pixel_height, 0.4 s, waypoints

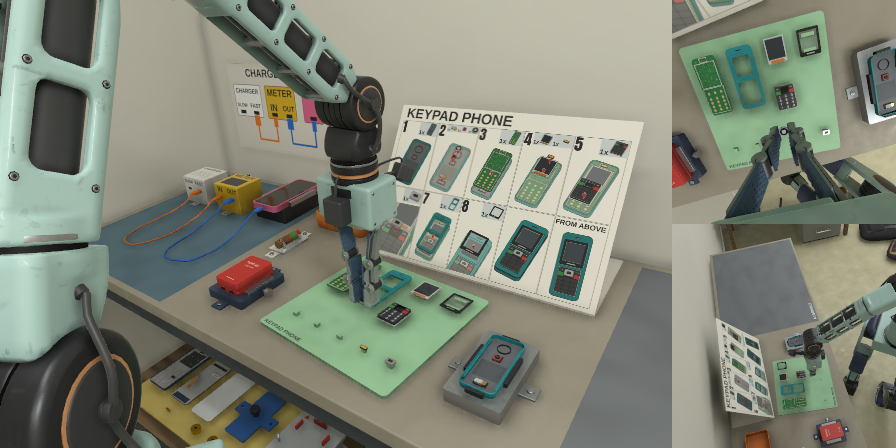R 3 414 629, -1 100 0, 74 0 -68, 15. Camera 493, -4 43 90, 100 9 0

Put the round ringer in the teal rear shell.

R465311075499495499496
